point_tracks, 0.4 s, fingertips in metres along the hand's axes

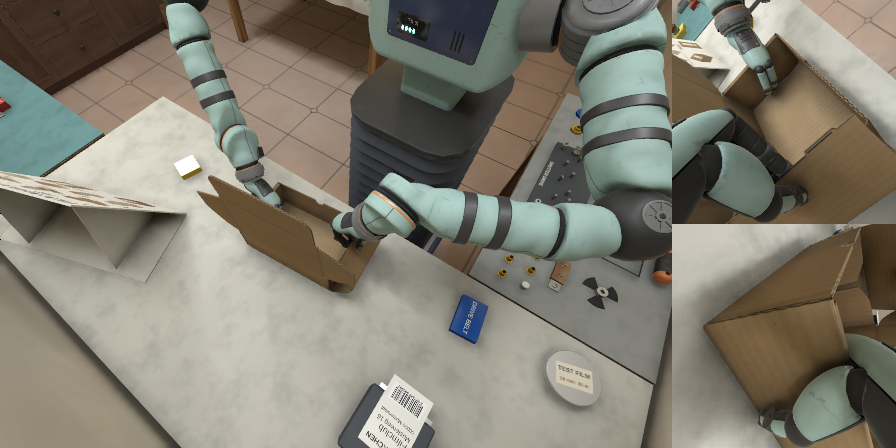R -172 -8 776, -25 74 63, 83 50 -26, 6, tips 13 29 104, 17 47 104, 3 49 104. L 36 37 618, 18 56 81, 89 27 -38, 0, tips 11 -29 104, 15 -40 105, 4 -41 105. Base. Camera 684, -2 -49 -87
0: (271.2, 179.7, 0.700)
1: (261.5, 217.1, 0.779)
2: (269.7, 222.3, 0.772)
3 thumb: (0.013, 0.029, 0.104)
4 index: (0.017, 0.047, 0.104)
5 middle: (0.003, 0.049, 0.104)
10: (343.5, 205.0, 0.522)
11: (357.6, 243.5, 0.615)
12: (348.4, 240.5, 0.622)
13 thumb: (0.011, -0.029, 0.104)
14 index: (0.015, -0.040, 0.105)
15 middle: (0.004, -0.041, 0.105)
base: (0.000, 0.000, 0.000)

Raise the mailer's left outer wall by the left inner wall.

0: (271.5, 181.7, 0.710)
1: (262.6, 219.7, 0.786)
2: (268.8, 223.6, 0.780)
3 thumb: (0.014, 0.039, 0.101)
4 index: (0.017, 0.045, 0.103)
5 middle: (0.003, 0.048, 0.104)
10: (319.8, 195.8, 0.532)
11: (342.7, 235.7, 0.620)
12: (334.0, 233.4, 0.629)
13 thumb: (0.014, -0.049, 0.096)
14 index: (0.017, -0.029, 0.100)
15 middle: (0.004, -0.035, 0.101)
